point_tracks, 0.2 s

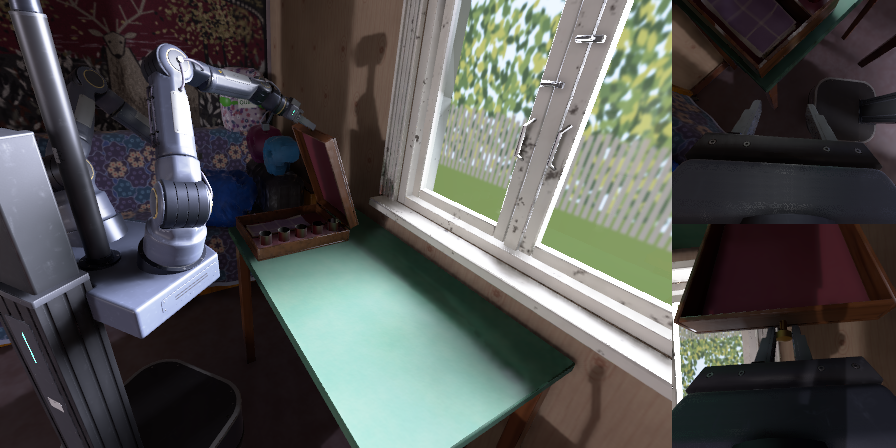R -94 -361 1228, 71 32 63, -49 -42 77, 22. L -521 -102 1328, 49 85 20, -34 40 -85, 64. Base. Camera 669, 6 -89 -45
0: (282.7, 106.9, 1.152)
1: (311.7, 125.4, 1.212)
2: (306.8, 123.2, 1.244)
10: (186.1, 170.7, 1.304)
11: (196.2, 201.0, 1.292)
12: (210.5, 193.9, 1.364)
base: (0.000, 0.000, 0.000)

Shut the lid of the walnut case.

0: (273.8, 108.6, 1.141)
1: (301.1, 128.7, 1.209)
2: (298.8, 127.6, 1.225)
